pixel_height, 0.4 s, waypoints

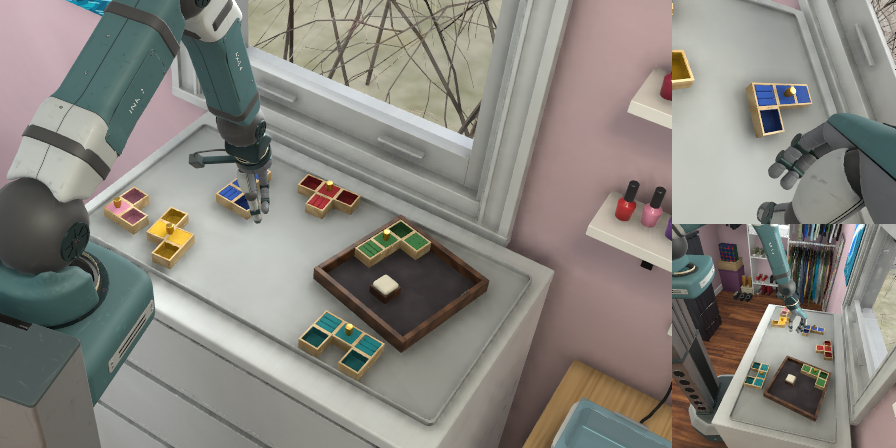R -70 1135 1227, 15 94 -30, 8 29 95, 24, tips 15 28 124, 24 66 126, 6 66 125. Base. Camera 1222, 4 69 73, 100 -6 0

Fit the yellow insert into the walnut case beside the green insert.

R181208083484447498499t500499500i500500500m500500500 B500500500
